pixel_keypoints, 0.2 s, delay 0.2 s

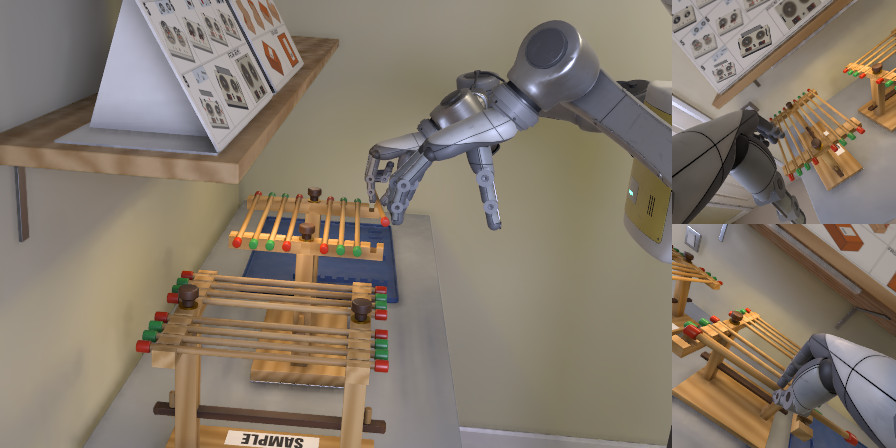R 86 -54 1575, -27 93 26, -96 -26 -10, 0, tips 17 40 134, 17 61 135, 7 48 72, -11 45 64. L 141 -12 1012, -6 95 31, 100 8 -4, 104, tips 9 10 133, 25 -112 135, 6 -113 135, -11 -113 131. Base. Camera 755, 6 -95 -31

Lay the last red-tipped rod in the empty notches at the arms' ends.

R556395470542483474533479474t501506498i501495498m500500500r500500500 L619348499656491499561480499 B500500500
